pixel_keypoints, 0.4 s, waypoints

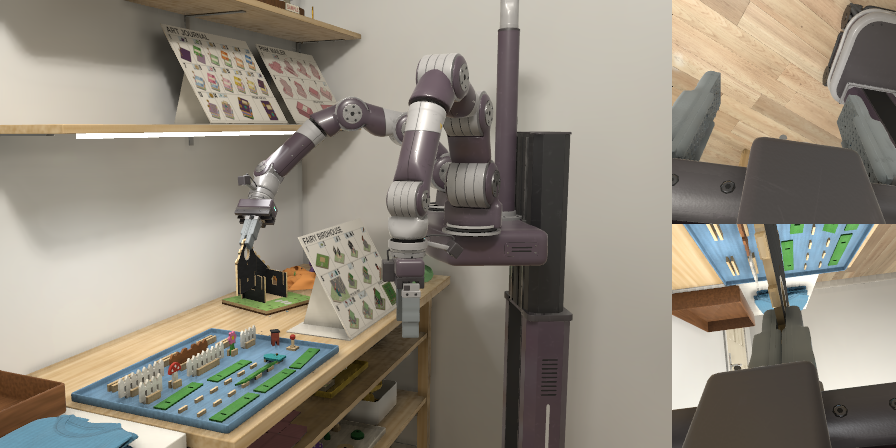R -224 46 1698, -19 80 -57, 96 3 -28, 5. L 129 178 1234, 1 99 14, -1 -14 99, 94. Base. Camera 550, -1 -99 -14

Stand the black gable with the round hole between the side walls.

R423470500407526500414526501 L570548501566632501573657501 B480466367
